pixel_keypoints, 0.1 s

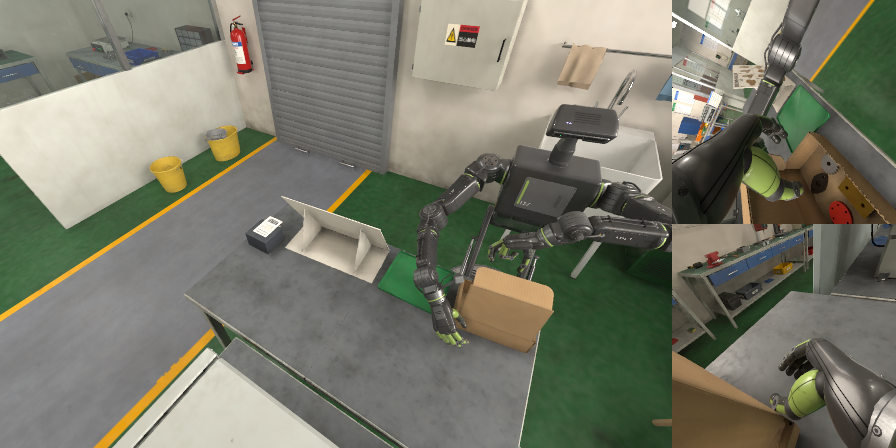R 419 356 1018, 72 57 39, -25 74 -62, 36, tips 15 21 124, 21 73 125, 4 73 125, -12 73 121, -27 75 109. L 553 127 1011, -16 86 49, 81 40 -43, 69, tips 15 -5 124, 24 -89 125, 6 -89 126, -9 -40 66, -21 -40 60. Base. Camera 1825, -3 -73 -69

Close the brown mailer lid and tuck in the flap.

R604635500626646503626675497t500500500i500499499m500500500r500500500l499500500 L693503473691557491658540475t500500500i500500500m500501500r500501499l500500500
